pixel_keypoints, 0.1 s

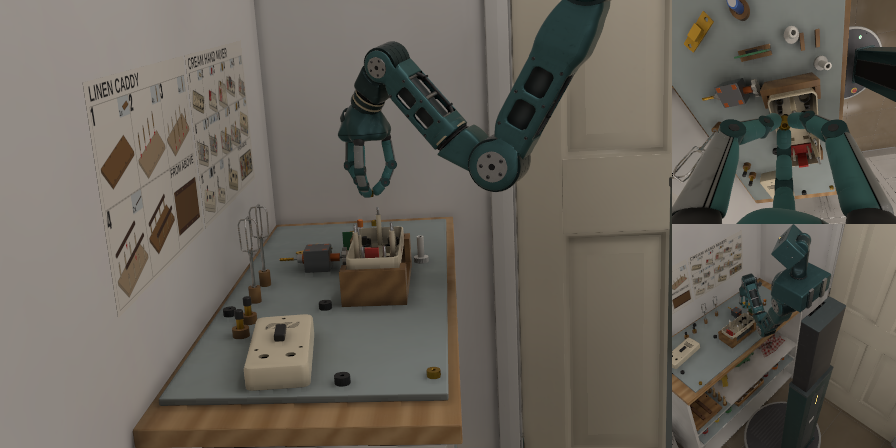R 62 -67 1647, 8 97 21, 66 11 -74, 9, tips 0 -13 152, 12 7 152, -11 6 152. Base. Camera 527, -8 -96 -25

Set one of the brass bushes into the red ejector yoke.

R524354468525450466533451471t500508496i489493494m511494494 B500500500
